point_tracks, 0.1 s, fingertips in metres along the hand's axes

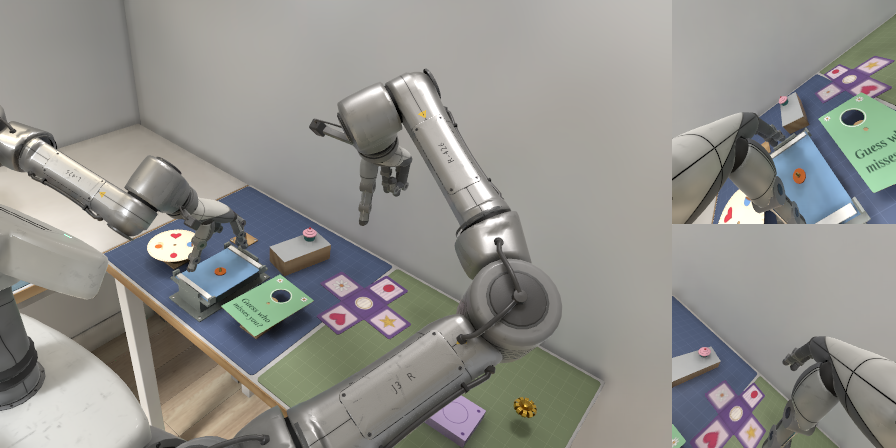R 74 -40 987, -7 82 57, 52 -45 72, 104, tips 9 -10 133, 26 112 135, 7 113 135, -11 44 71. L -238 61 1114, -7 82 57, -64 40 -66, 104, tips 9 10 133, 26 -112 135, 7 -113 135, -11 -44 71. Base. Camera 1614, 7 -82 -57
0: (384.1, 140.3, 0.919)
1: (359.0, 216.0, 0.943)
2: (391.4, 186.8, 1.032)
3 thumb: (0.009, -0.010, 0.133)
4 index: (0.026, 0.112, 0.135)
5 middle: (0.007, 0.113, 0.135)
6 ring: (-0.011, 0.044, 0.071)
10: (214.5, 203.4, 1.046)
11: (192.8, 266.8, 1.073)
12: (240.6, 240.4, 1.154)
13 thumb: (0.009, 0.010, 0.133)
14 index: (0.026, -0.112, 0.135)
15 middle: (0.007, -0.113, 0.135)
16 ring: (-0.011, -0.044, 0.071)
base: (0.000, 0.000, 0.000)

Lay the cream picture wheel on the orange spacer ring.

0: (384.3, 140.3, 0.919)
1: (359.1, 216.0, 0.942)
2: (391.4, 186.9, 1.032)
6 ring: (-0.010, 0.043, 0.072)
10: (210.8, 197.1, 1.056)
11: (193.0, 260.8, 1.077)
12: (232.8, 238.2, 1.156)
13 thumb: (0.010, -0.001, 0.134)
14 index: (0.026, -0.104, 0.135)
15 middle: (0.007, -0.103, 0.135)
